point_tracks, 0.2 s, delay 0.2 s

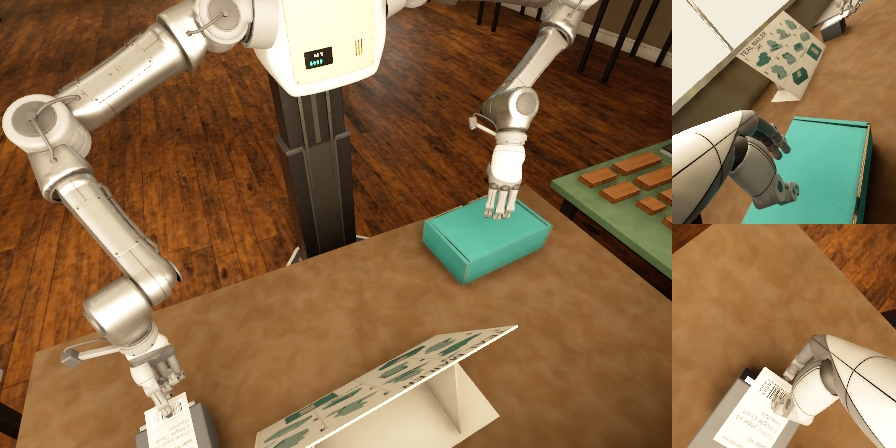R -312 338 718, 38 92 3, -27 8 96, 8, tips 16 33 134, 16 68 135, 7 47 81, -11 44 71. L 377 -46 942, 8 71 70, 24 -69 68, 42, tips 14 -22 134, 25 -80 135, 6 -80 136, -11 -81 132. Base. Camera 1595, -8 -71 -70
0: (141.0, 345.9, 0.715)
1: (165.6, 407.9, 0.705)
2: (167.8, 402.3, 0.732)
3: (0.016, 0.033, 0.134)
4: (0.016, 0.068, 0.135)
5: (0.007, 0.047, 0.081)
6: (-0.011, 0.044, 0.071)
10: (501.1, 163.6, 0.858)
11: (489.8, 195.7, 0.963)
12: (490.7, 212.7, 0.920)
13: (0.014, -0.022, 0.134)
14: (0.025, -0.080, 0.135)
15: (0.006, -0.080, 0.136)
16: (-0.011, -0.081, 0.132)
base: (0.000, 0.000, 0.000)

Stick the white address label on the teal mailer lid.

0: (140.9, 345.8, 0.715)
1: (165.8, 407.2, 0.708)
2: (167.5, 402.8, 0.729)
3: (0.016, 0.038, 0.134)
4: (0.017, 0.062, 0.135)
6: (-0.011, 0.044, 0.072)
10: (501.1, 163.6, 0.858)
11: (489.8, 195.7, 0.963)
12: (490.7, 212.6, 0.920)
